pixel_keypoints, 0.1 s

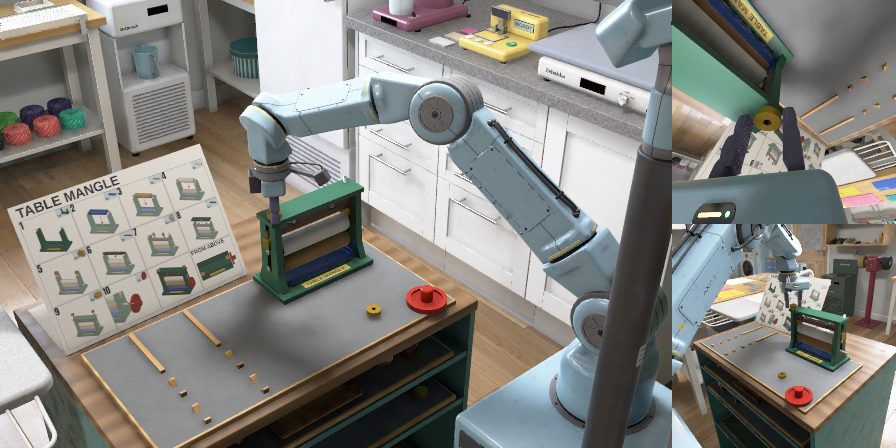R -113 -15 1557, 2 85 52, 13 52 -85, 36. Base. Camera 1005, -2 -85 -52

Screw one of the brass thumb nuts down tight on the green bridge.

R439399502436475499451494504 B500500500
